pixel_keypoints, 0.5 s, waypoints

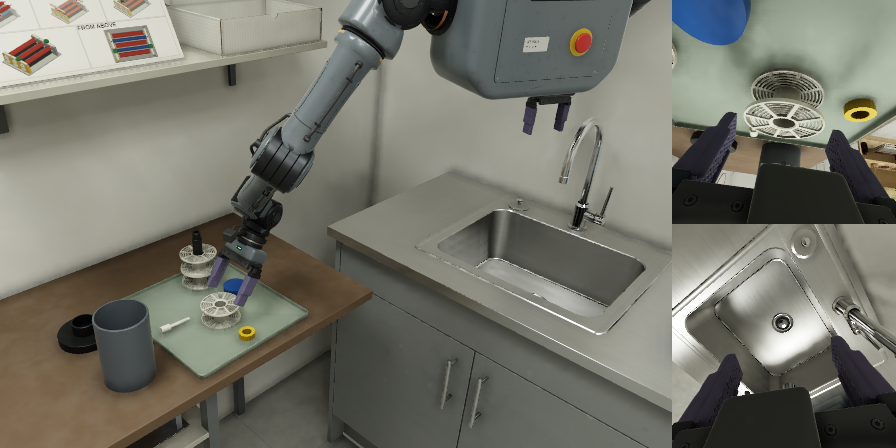R 566 -263 1630, -4 88 47, 93 -14 34, 94. L -258 158 1411, -43 90 2, 72 36 -60, 94. Base. Camera 888, 4 -88 -47

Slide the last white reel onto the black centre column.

L406549501400634501370602501 B500500500
